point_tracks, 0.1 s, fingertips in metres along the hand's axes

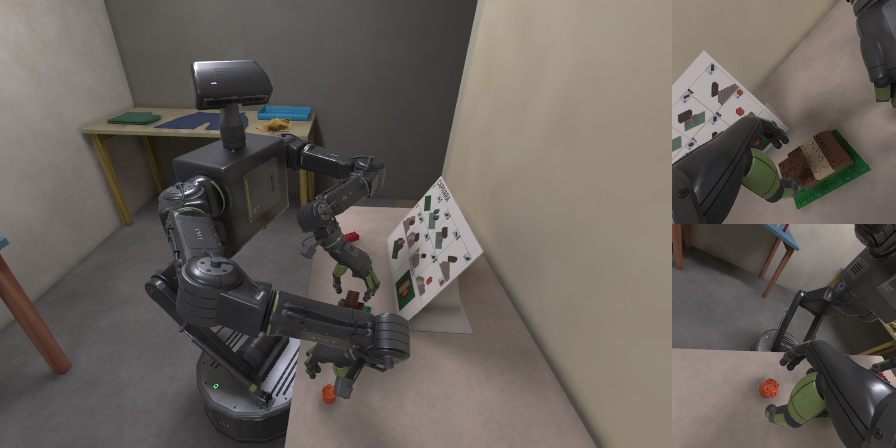R -13 323 666, -3 86 51, -80 -33 50, 62, tips 15 8 124, 23 86 125, 6 86 125, -10 40 66, -21 39 60. L 43 172 816, -2 85 52, -96 -16 22, 55, tips 15 -11 124, 23 -81 125, 6 -81 125, -10 -41 63, -22 -39 56. Base. Camera 680, 2 -85 -52
0: (330.2, 341.2, 0.605)
1: (345.1, 392.2, 0.646)
2: (313.4, 369.2, 0.687)
3 thumb: (0.015, 0.008, 0.124)
4 index: (0.023, 0.086, 0.125)
5 middle: (0.006, 0.086, 0.125)
6 ring: (-0.010, 0.040, 0.066)
7 little: (-0.021, 0.039, 0.060)
10: (354.7, 252.8, 0.754)
11: (337.7, 288.2, 0.824)
12: (366.8, 294.2, 0.808)
13 thumb: (0.015, -0.011, 0.124)
14 index: (0.023, -0.081, 0.125)
15 middle: (0.006, -0.081, 0.125)
16 ring: (-0.010, -0.041, 0.063)
17 little: (-0.022, -0.039, 0.056)
base: (0.000, 0.000, 0.000)

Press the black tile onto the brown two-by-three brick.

0: (330.3, 341.4, 0.605)
1: (345.1, 392.4, 0.646)
2: (313.4, 369.4, 0.687)
7 little: (-0.021, 0.039, 0.059)
10: (354.8, 251.5, 0.751)
11: (337.9, 287.0, 0.822)
12: (366.8, 293.0, 0.806)
13 thumb: (0.015, -0.012, 0.124)
15 middle: (0.006, -0.082, 0.125)
16 ring: (-0.010, -0.041, 0.065)
17 little: (-0.021, -0.039, 0.058)
